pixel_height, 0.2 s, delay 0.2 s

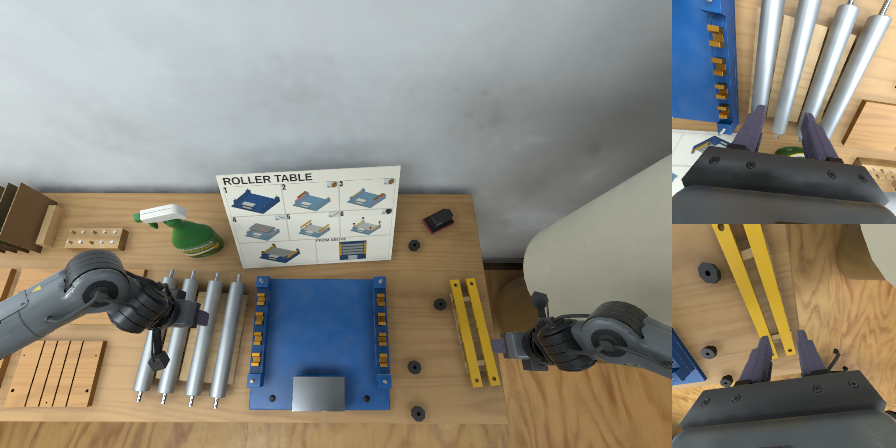R 390 797 13, 0 100 0, 100 0 0, 36. L -324 759 70, 0 100 -1, -100 0 4, 52. Base. Head 0 69. Camera 915, 0 93 36, 100 0 0

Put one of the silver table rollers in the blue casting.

R506345118500500500500 L216332090501503499500 B500500500
